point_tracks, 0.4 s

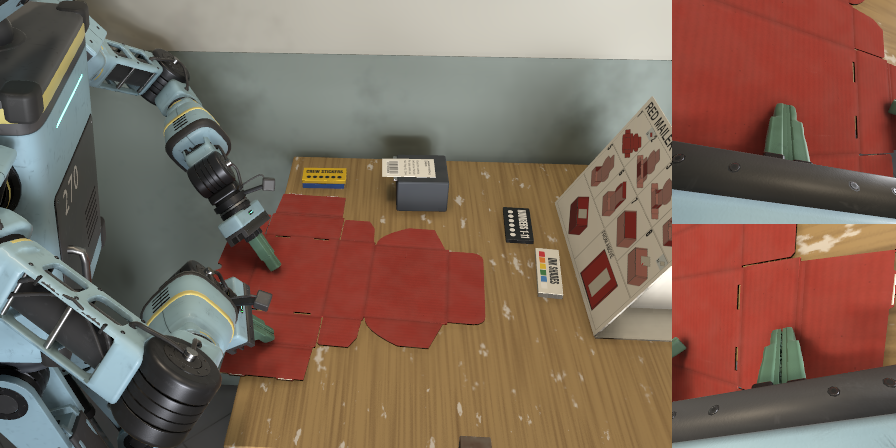R -122 190 1292, 48 43 76, 14 82 -55, 0. L -123 77 1454, 56 82 10, -29 31 -91, 0. Base. Camera 917, -1 -82 -58
0: (223.3, 309.2, 1.201)
1: (264.3, 327.8, 1.298)
2: (265.3, 338.2, 1.287)
10: (236.7, 211.6, 1.442)
11: (270.2, 264.2, 1.445)
12: (273.9, 260.5, 1.463)
base: (0.000, 0.000, 0.000)

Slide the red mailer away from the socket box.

0: (224.8, 309.2, 1.208)
1: (264.8, 326.3, 1.306)
2: (266.1, 339.3, 1.293)
10: (231.7, 211.4, 1.447)
11: (264.5, 264.1, 1.451)
12: (268.3, 260.4, 1.469)
